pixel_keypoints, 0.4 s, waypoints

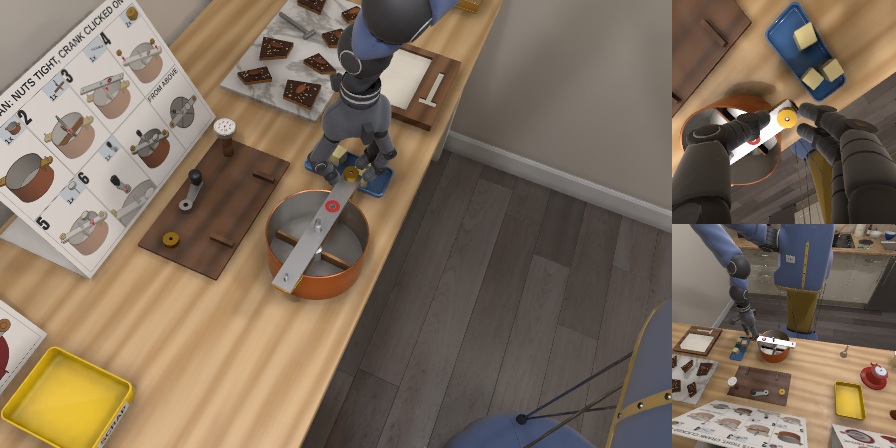R 24 -93 996, -6 55 83, 93 -27 25, 36, tips 0 -30 176, 15 28 178, -15 29 178. Camera 901, 7 -54 -84

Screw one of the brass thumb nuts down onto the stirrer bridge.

R521350499509436493519405506t500500500i500500500m500501500
